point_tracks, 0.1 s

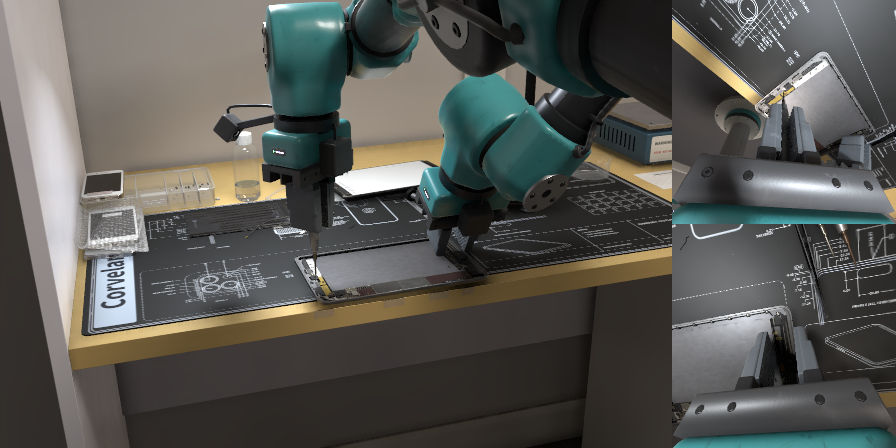R 141 16 962, -9 66 75, 96 -13 24, 24. L -27 -8 871, 4 93 37, 59 -31 74, 10. Camera 393, -4 -93 -37
0: (471.4, 166.7, 0.872)
1: (432.6, 238.3, 0.957)
2: (466.2, 233.4, 0.967)
10: (305.2, 109.4, 0.827)
11: (318.6, 211.3, 0.882)
12: (302.1, 219.6, 0.859)

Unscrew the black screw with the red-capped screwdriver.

0: (471.3, 166.7, 0.872)
1: (441.8, 237.0, 0.960)
2: (457.2, 234.7, 0.965)
10: (306.1, 109.4, 0.827)
11: (319.4, 213.6, 0.875)
12: (303.3, 217.1, 0.866)
